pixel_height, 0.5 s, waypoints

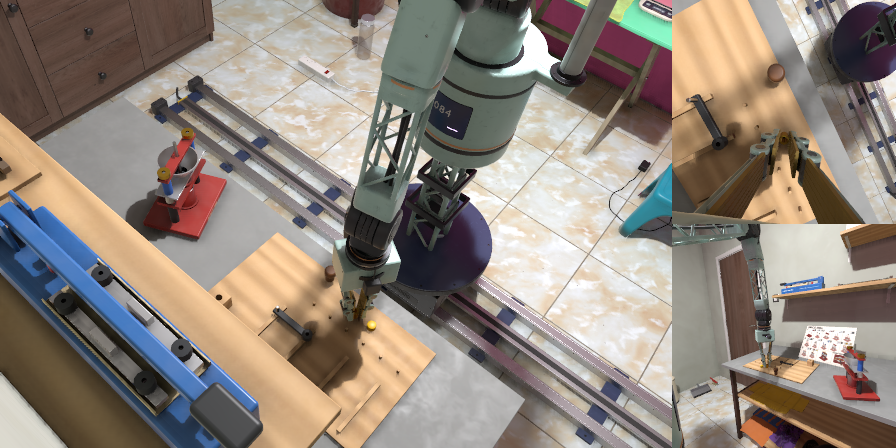R 131 1215 656, 0 100 -1, 96 0 26, 17. Camera 1262, 6 80 59, 100 -7 0

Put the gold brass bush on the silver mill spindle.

R329273119501509500491
